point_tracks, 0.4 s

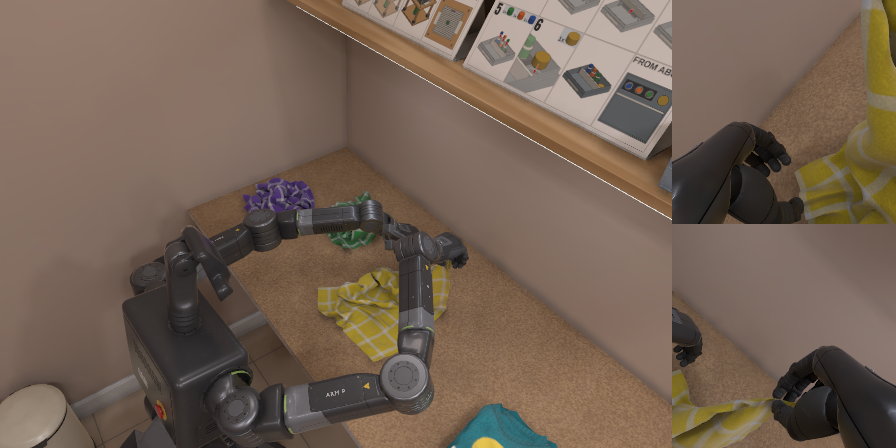R 280 97 1398, 22 59 78, 69 -65 30, 0, tips 17 44 122, 22 59 125, 4 58 125, -12 54 122, -28 56 109. L 224 102 1629, 12 73 68, -96 26 -11, 38, tips 15 -20 124, 21 -73 125, 4 -74 125, -13 -74 121, -28 -76 109. Base. Camera 1239, -2 -75 -66
0: (440.6, 234.0, 1.305)
1: (441.3, 263.5, 1.395)
2: (446.2, 258.2, 1.401)
3: (0.017, 0.044, 0.122)
4: (0.022, 0.059, 0.125)
5: (0.004, 0.058, 0.125)
6: (-0.012, 0.054, 0.122)
7: (-0.028, 0.056, 0.109)
10: (408.4, 228.3, 1.547)
11: (400.4, 259.7, 1.626)
12: (418.7, 254.4, 1.632)
13: (0.015, -0.020, 0.124)
14: (0.021, -0.073, 0.125)
15: (0.004, -0.074, 0.125)
16: (-0.013, -0.074, 0.121)
17: (-0.028, -0.076, 0.109)
base: (0.000, 0.000, 0.000)

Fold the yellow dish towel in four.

0: (440.7, 234.1, 1.305)
1: (441.4, 263.6, 1.396)
2: (446.3, 258.3, 1.402)
3: (0.017, 0.054, 0.118)
4: (0.021, 0.050, 0.122)
5: (0.004, 0.055, 0.123)
6: (-0.012, 0.055, 0.122)
10: (413.4, 240.8, 1.577)
11: (403.7, 270.7, 1.655)
12: (422.6, 266.7, 1.660)
14: (0.021, -0.075, 0.125)
15: (0.004, -0.075, 0.125)
16: (-0.013, -0.075, 0.121)
17: (-0.028, -0.077, 0.109)
